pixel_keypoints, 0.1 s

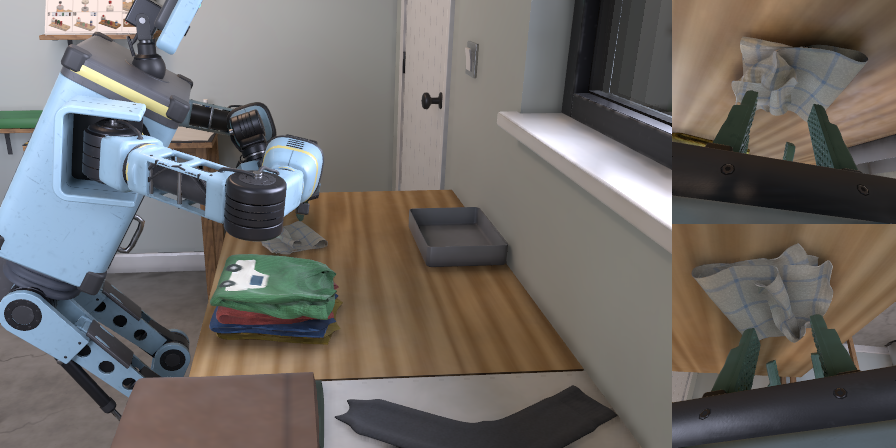R -109 -13 1493, -15 63 76, -88 27 -40, 49. L -148 -39 1570, 32 95 -5, 88 -27 40, 49. Base. Camera 602, 0 -93 -36

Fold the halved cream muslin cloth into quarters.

R458435499465482499438494499 L423403499451467499425478500
